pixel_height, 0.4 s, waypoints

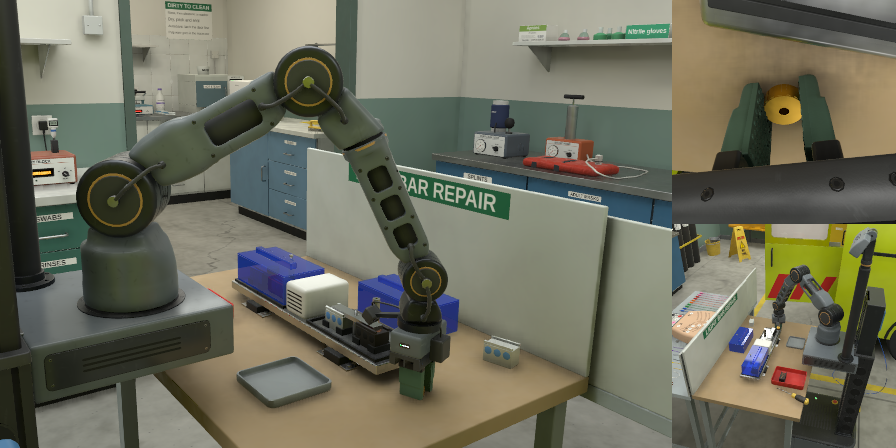R 138 499 967, 0 100 0, 55 0 83, 23. Base. Camera 513, 0 23 97, 100 -2 0

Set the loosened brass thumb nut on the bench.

R415384014500500500513 B500500500
